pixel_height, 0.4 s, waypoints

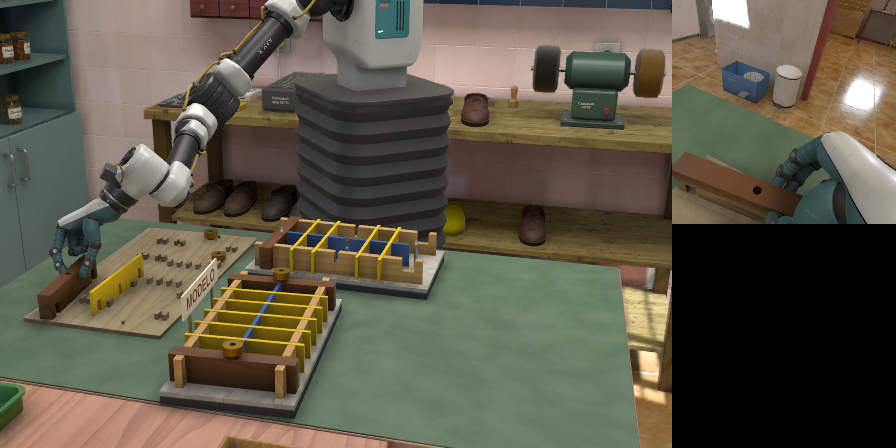R -473 591 1401, -7 90 -43, -99 0 16, 18, tips 15 29 124, 24 62 125, 6 62 125, -9 38 59, -21 39 54. Base. Camera 640, 0 34 94, 100 0 0

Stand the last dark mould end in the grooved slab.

R071258070500500500485t503524492i498487496m500490496r500500500l500500500 B500500500
